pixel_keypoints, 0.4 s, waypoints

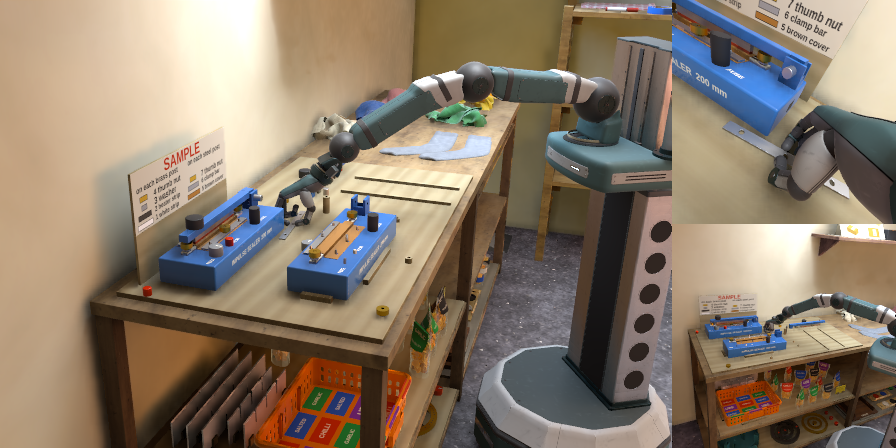R -109 9 1842, -8 100 5, -98 -9 20, 4, tips 18 33 107, 18 59 108, 6 44 67. Base. Camera 701, 1 -93 -37

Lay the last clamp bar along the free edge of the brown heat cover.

R462422495462495496456493495t500505497i501494498m500500497 B500500500
